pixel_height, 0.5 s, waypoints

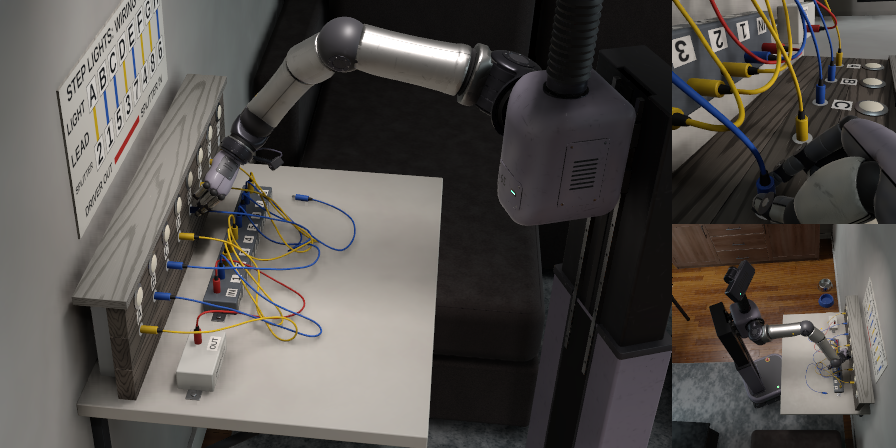R -238 1107 1659, -62 78 6, -10 -1 -99, 1, tips 13 29 104, 14 48 106, 5 38 53, -9 36 47. Base. Camera 1213, 1 57 82, 100 -2 0

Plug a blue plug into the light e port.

R209197128500500500510t500492500i500510500m500500502r500500502 B500500500
